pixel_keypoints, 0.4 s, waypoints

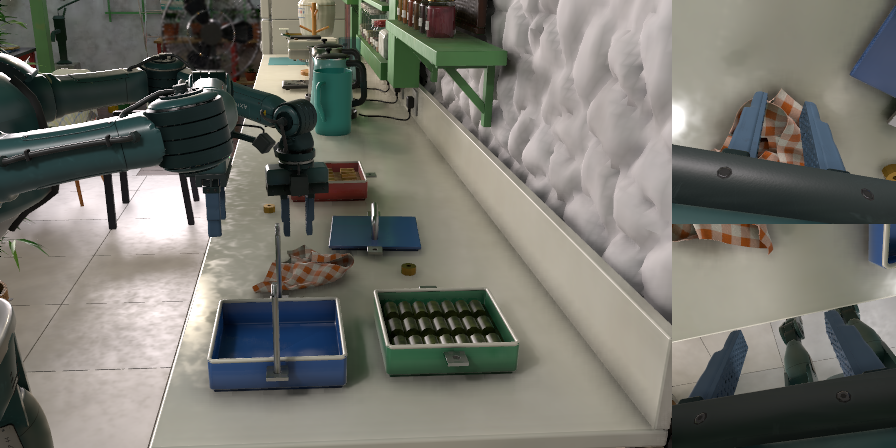R -193 -6 1188, 0 94 34, 6 34 -94, 70. L -71 8 1369, 0 94 34, 99 -6 15, 30. Base. Camera 534, 0 -94 -34

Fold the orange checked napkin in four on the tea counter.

R377386500 L461422503478513501446513505 B500500500
